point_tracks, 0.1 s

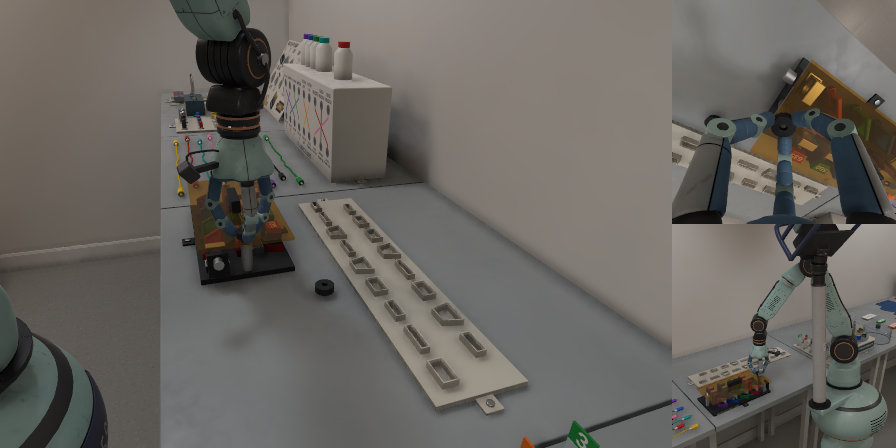R -141 8 694, -3 90 43, -37 -41 83, 23, tips 0 -20 146, 17 8 146, -16 10 146. Base. Camera 393, 3 -90 -43
0: (239.6, 153.0, 0.642)
1: (247.2, 233.8, 0.676)
2: (241.6, 222.2, 0.712)
3: (0.000, -0.020, 0.146)
4: (0.017, 0.008, 0.146)
5: (-0.016, 0.010, 0.146)
base: (0.000, 0.000, 0.000)

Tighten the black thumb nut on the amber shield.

0: (239.6, 152.5, 0.641)
1: (241.9, 231.4, 0.681)
2: (246.7, 223.6, 0.706)
3: (0.000, -0.002, 0.136)
4: (-0.008, -0.004, 0.130)
5: (0.008, -0.004, 0.130)
